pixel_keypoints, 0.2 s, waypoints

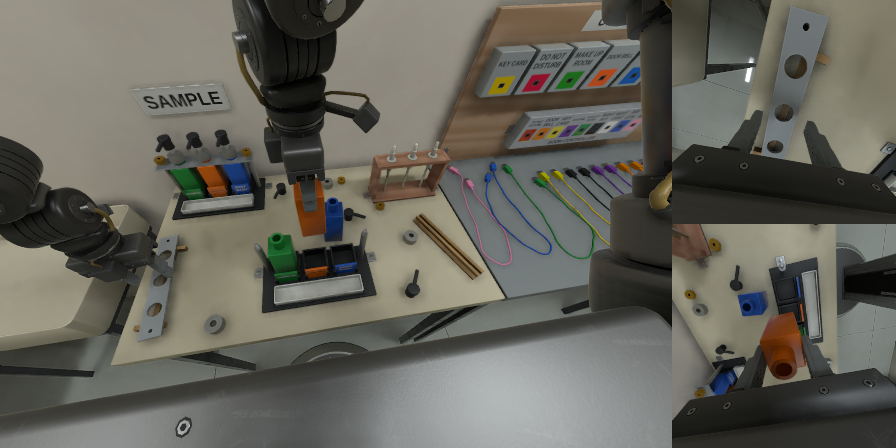R -47 -54 376, 0 58 81, 18 80 -58, 47. L -405 112 489, 0 59 81, 97 -21 15, 59. Base. Camera 1315, 0 -58 -81

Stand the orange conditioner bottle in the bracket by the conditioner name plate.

R465415619470473581475512596 L270534502334569502295582501 B500500500
